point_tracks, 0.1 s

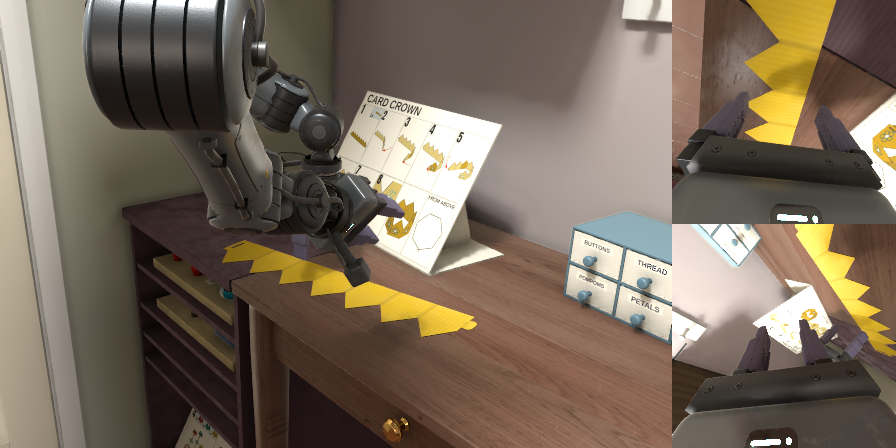R 61 -3 946, 54 10 84, -65 68 34, 42. L -27 34 1217, -2 94 35, 62 -26 74, 94. Base. Camera 521, 1 -94 -35
0: (332.2, 211.0, 0.845)
1: (394.9, 205.1, 0.935)
2: (364.6, 235.7, 0.956)
10: (320.3, 177.3, 1.176)
11: (339.4, 233.4, 1.259)
12: (298.7, 251.7, 1.175)
base: (0.000, 0.000, 0.000)

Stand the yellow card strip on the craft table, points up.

0: (332.3, 210.8, 0.846)
1: (395.0, 204.9, 0.935)
2: (364.5, 235.4, 0.957)
10: (320.3, 178.4, 1.176)
11: (339.4, 234.4, 1.260)
12: (298.7, 252.8, 1.176)
